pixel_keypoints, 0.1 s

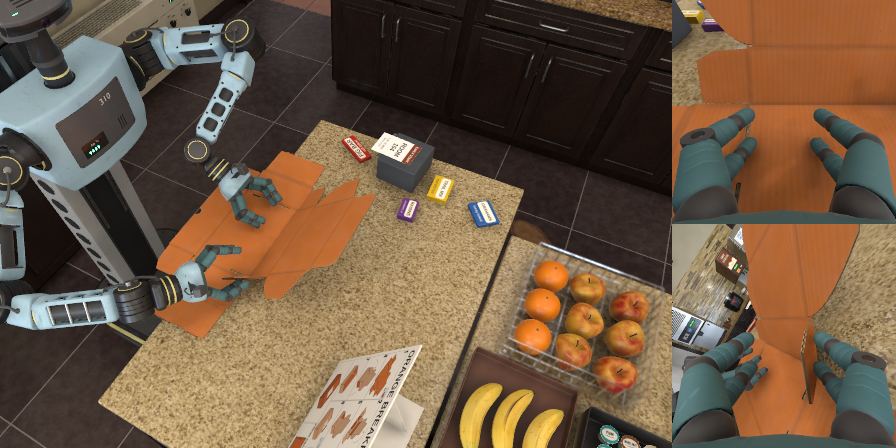R -220 95 1094, 80 -27 53, 18 96 21, 61, tips 19 -39 131, 19 39 131, -19 41 131, -19 -39 131. L -176 -35 1257, 73 64 22, -47 71 -53, 60, tips 19 39 131, 19 -38 131, -19 -39 131, -19 39 131. Base. Camera 1883, -1 -60 -80

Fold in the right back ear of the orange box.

R357562513403508512412563515t500500500i500500500m500497501r500500500 L394433503421499502439463506t500500500i500500500m500503500r500499501 B500500500
